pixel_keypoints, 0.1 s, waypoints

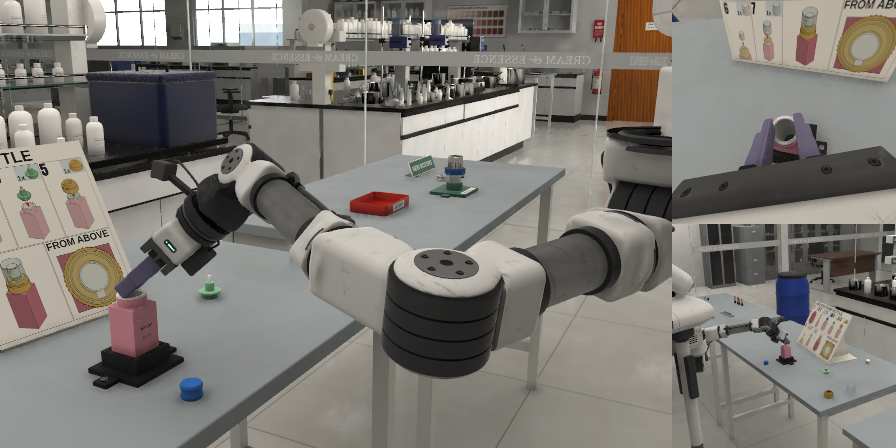R -269 77 927, -74 61 28, 16 -25 96, 26. Base. Camera 428, 0 -97 -25

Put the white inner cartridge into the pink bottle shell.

R361488493287586478311561508
